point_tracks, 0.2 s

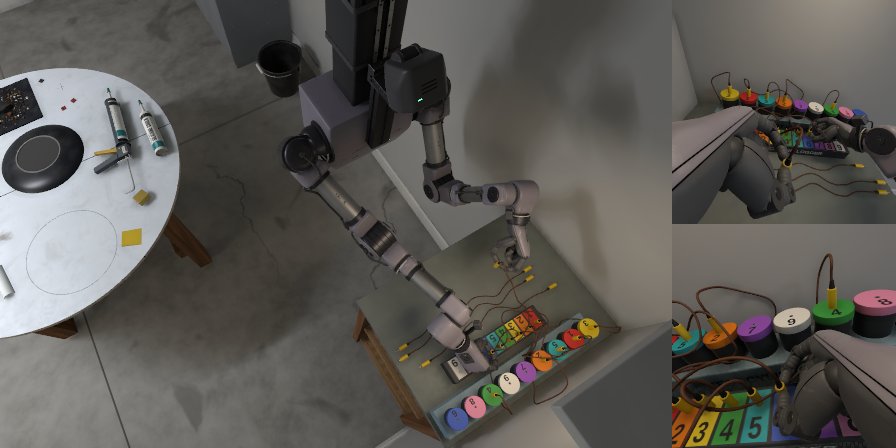R 475 393 1251, 70 2 72, 25 93 -27, 0, tips 14 36 109, 22 56 110, 5 46 63, -12 43 55, -28 40 51. L 475 122 1205, -56 67 49, -70 -70 16, 0, tips 15 -35 108, 22 -56 109, 5 -45 63, -12 -43 56, -28 -40 51. Base. Camera 1367, -1 -38 -92
0: (472.3, 360.0, 1.165)
1: (489.1, 348.2, 1.254)
2: (491.4, 354.8, 1.248)
3: (0.014, 0.036, 0.109)
4: (0.022, 0.056, 0.110)
5: (0.005, 0.046, 0.063)
6: (-0.012, 0.043, 0.055)
7: (-0.028, 0.040, 0.051)
10: (528.2, 237.6, 1.146)
11: (493.6, 261.8, 1.207)
12: (498.8, 266.7, 1.203)
13: (0.015, -0.035, 0.108)
14: (0.022, -0.056, 0.109)
15: (0.005, -0.045, 0.063)
16: (-0.012, -0.043, 0.056)
17: (-0.028, -0.040, 0.051)
base: (0.000, 0.000, 0.000)

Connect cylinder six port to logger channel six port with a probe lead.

0: (470.9, 359.4, 1.173)
1: (487.5, 347.6, 1.262)
2: (489.8, 354.2, 1.257)
3: (0.020, 0.062, 0.091)
4: (0.020, 0.031, 0.090)
6: (-0.012, 0.042, 0.056)
7: (-0.027, 0.040, 0.051)
10: (528.0, 237.4, 1.147)
11: (493.4, 261.6, 1.207)
12: (498.5, 266.5, 1.204)
13: (0.017, -0.043, 0.104)
14: (0.021, -0.048, 0.105)
17: (-0.027, -0.040, 0.051)
